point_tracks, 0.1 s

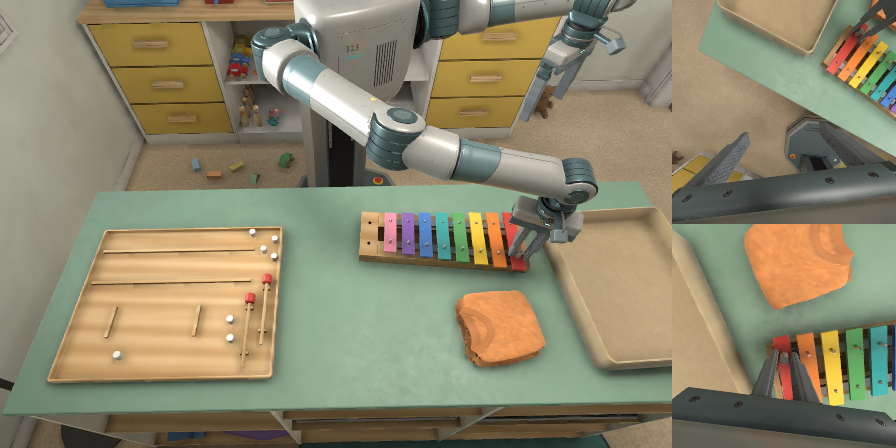R 444 68 936, 1 57 82, -91 -33 24, 22. L 517 -300 970, 1 57 82, -79 50 -34, 128. Base. Camera 1658, -1 -57 -82
0: (540.1, 223.0, 0.837)
1: (527.9, 254.3, 0.931)
2: (510.0, 248.3, 0.941)
10: (564.4, 58.9, 0.872)
11: (523.2, 115.2, 0.945)
12: (559.4, 91.5, 0.996)
base: (0.000, 0.000, 0.000)

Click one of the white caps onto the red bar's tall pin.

0: (541.4, 220.7, 0.830)
1: (529.1, 252.6, 0.923)
2: (511.1, 246.6, 0.933)
10: (564.3, 58.8, 0.872)
11: (523.2, 115.1, 0.945)
12: (559.3, 91.5, 0.996)
